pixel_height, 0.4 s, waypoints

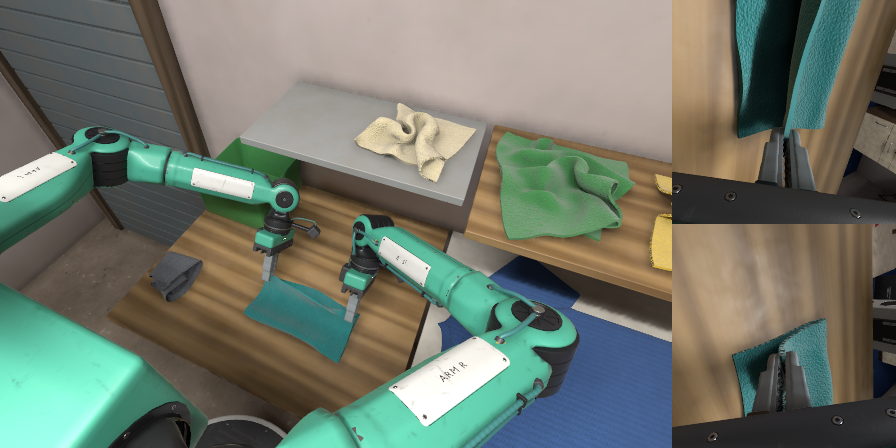R 27 761 385, -23 82 -52, -35 -57 -75, 4. L -176 756 492, -23 82 -52, -35 -57 -74, 4. Base. Camera 808, -1 75 66, 100 1 0

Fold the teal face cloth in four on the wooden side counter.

R352313033495500503496 L271274035494500503501 B500500500
